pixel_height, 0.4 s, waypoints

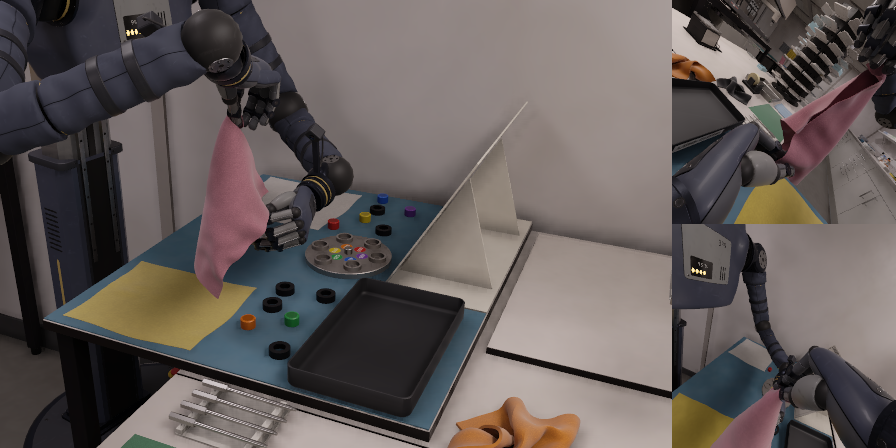R -141 320 1081, -12 92 38, 40 -30 87, 0, tips 12 44 125, 21 51 126, 4 52 126, -13 47 122, -28 49 109. L -135 517 1128, -91 19 -36, -38 -3 93, 0, tips 16 -42 126, 22 -52 126, 4 -50 127, -13 -47 121, -27 -49 110. Base. Camera 670, 1 41 91, 100 -2 0

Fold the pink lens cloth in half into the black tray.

R237119350503523503500t504514495i499492497m500495498r500500500l500500500 L254220161504492491500t500485495i498510497m500506497r500500500l500500500 B500500500
